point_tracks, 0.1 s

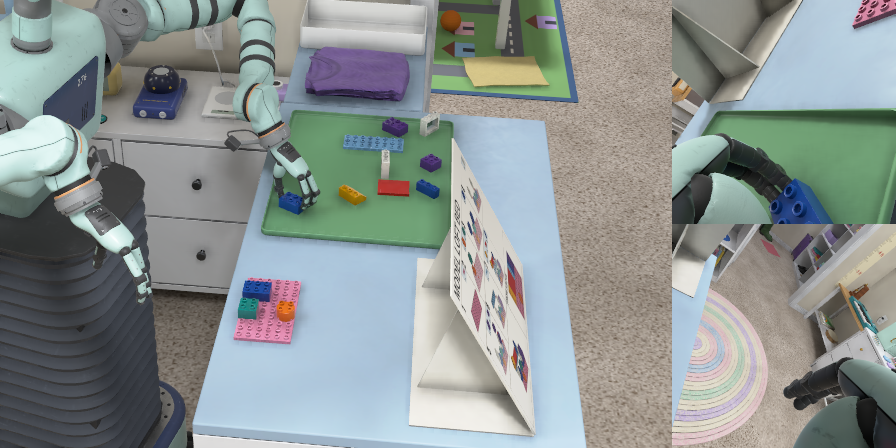R -298 75 1471, -3 81 59, 77 39 -51, 81, tips 13 -10 103, 18 89 104, 3 90 105. L -83 -49 2072, -2 81 59, -83 -34 44, 42, tips 13 -12 104, 17 -67 105, 3 -67 105. Base. Camera 1204, 3 -81 -59
0: (111.4, 206.2, 1.400)
1: (96.2, 262.0, 1.497)
2: (144.4, 292.5, 1.446)
3: (0.013, -0.010, 0.103)
4: (0.018, 0.089, 0.104)
5: (0.003, 0.090, 0.105)
10: (292.4, 145.7, 2.001)
11: (279.5, 192.8, 2.085)
12: (305.5, 203.5, 2.058)
13: (0.013, -0.012, 0.104)
14: (0.017, -0.067, 0.105)
15: (0.003, -0.067, 0.105)
base: (0.000, 0.000, 0.000)

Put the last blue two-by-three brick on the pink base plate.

0: (111.2, 206.2, 1.400)
1: (96.1, 261.9, 1.497)
2: (144.3, 292.5, 1.446)
10: (292.2, 144.3, 1.998)
11: (282.3, 192.8, 2.079)
12: (302.1, 200.9, 2.058)
13: (0.015, -0.037, 0.098)
14: (0.017, -0.048, 0.101)
15: (0.003, -0.057, 0.103)
